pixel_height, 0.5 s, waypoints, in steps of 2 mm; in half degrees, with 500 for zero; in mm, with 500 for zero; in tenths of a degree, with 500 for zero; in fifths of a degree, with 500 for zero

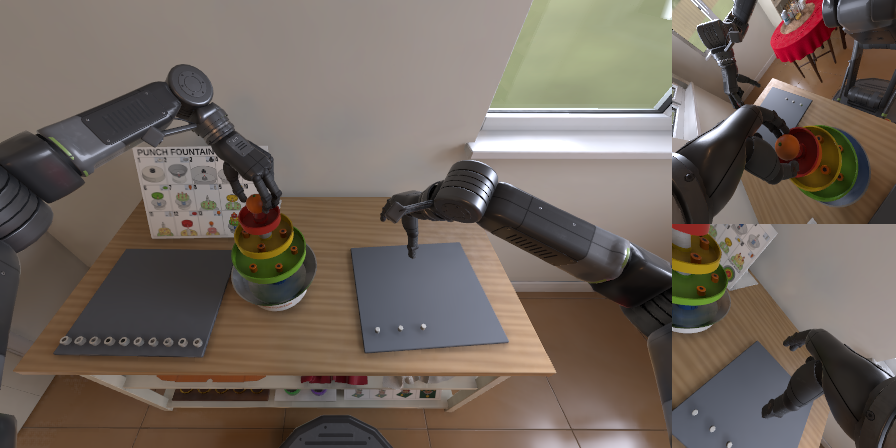R 139 449 399, 0 100 0, -34 0 94, 96, tips 15 -11 123, 23 105 124, 6 105 126, -10 40 66, -21 39 60. L -169 378 426, -1 100 0, -91 -1 42, 46, tips 15 -16 124, 23 -77 125, 6 -77 125, -10 -40 65, -22 -39 58. Base. Head 0 46. Camera 1460, 0 72 69, 100 0 0

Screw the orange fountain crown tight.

R397233506500500500500i500501500m500500500r500500499l500500500 L255201541500387500499t500500500i500500500m500501500r500500501l501500501 B500500500
